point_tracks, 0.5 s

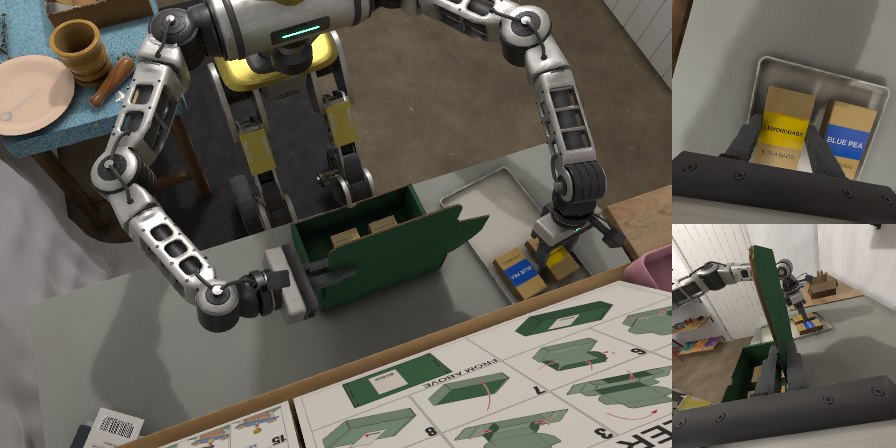R 16 67 884, 90 -25 36, 39 83 -39, 8. L 420 56 1072, 10 59 80, -87 44 -22, 54. Base. Camera 1821, 1 -43 -90
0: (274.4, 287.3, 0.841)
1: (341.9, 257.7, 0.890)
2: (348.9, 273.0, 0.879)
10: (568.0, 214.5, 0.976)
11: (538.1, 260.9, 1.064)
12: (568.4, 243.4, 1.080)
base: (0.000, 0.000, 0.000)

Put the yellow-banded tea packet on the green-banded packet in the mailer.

0: (274.4, 287.5, 0.842)
1: (342.4, 259.1, 0.890)
2: (348.4, 272.3, 0.880)
10: (543.0, 177.2, 0.941)
11: (513.8, 228.0, 1.029)
12: (545.7, 211.9, 1.044)
